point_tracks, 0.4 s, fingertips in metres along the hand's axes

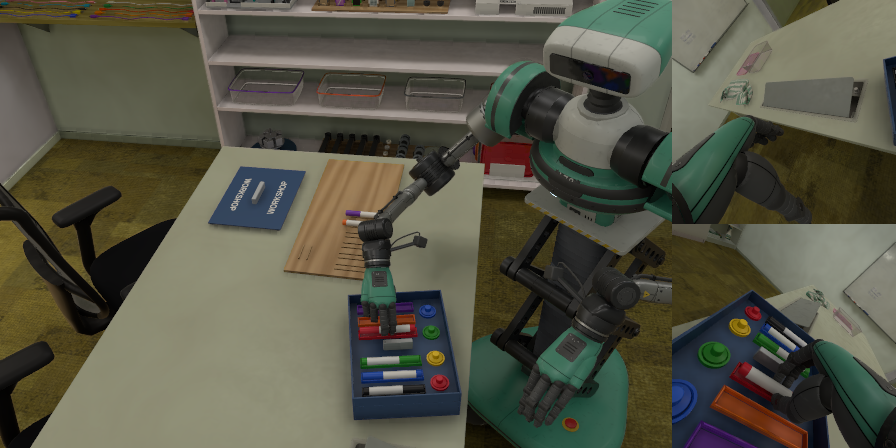R 117 234 1482, 6 89 46, -1 46 -89, 12, tips 15 34 124, 24 61 125, 7 61 125, -10 43 56, -22 41 51. L 365 290 1118, 5 78 63, 79 -42 46, 96, tips 15 12 123, 21 -106 124, 4 -106 125, -13 -107 122, -28 -104 102. Base. Camera 1196, -6 -77 -63
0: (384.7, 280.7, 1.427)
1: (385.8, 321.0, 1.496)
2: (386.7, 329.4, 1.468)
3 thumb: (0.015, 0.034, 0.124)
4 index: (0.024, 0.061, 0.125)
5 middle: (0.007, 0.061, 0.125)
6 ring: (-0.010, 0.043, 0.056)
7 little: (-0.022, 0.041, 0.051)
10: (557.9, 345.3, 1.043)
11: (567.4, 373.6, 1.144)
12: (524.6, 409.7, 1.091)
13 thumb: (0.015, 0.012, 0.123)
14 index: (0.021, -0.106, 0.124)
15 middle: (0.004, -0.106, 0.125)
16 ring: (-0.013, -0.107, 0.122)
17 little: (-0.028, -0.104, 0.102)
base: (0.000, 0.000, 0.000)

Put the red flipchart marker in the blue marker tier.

0: (384.7, 280.5, 1.427)
1: (385.7, 320.0, 1.498)
2: (386.8, 330.1, 1.464)
3 thumb: (0.015, 0.030, 0.125)
4 index: (0.024, 0.065, 0.125)
5 middle: (0.006, 0.065, 0.125)
6 ring: (-0.010, 0.044, 0.055)
7 little: (-0.021, 0.041, 0.052)
10: (558.0, 345.2, 1.043)
11: (567.5, 373.5, 1.144)
12: (524.6, 409.6, 1.091)
